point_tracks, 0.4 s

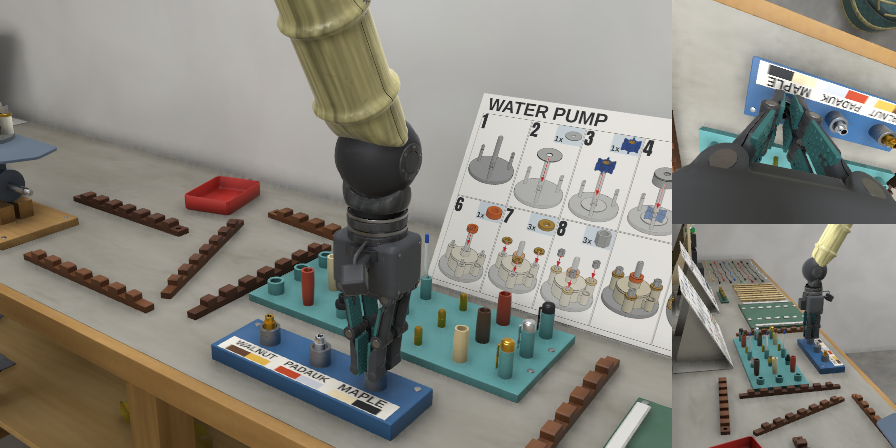R 44 145 854, 1 93 37, -79 -22 57, 9. Base. Camera 509, 0 -93 -37
0: (376.0, 255.0, 0.809)
1: (385.8, 358.2, 0.845)
2: (364.0, 349.8, 0.862)
base: (0.000, 0.000, 0.000)

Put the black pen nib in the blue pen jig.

0: (376.5, 255.4, 0.809)
1: (390.9, 360.9, 0.841)
2: (358.0, 348.0, 0.866)
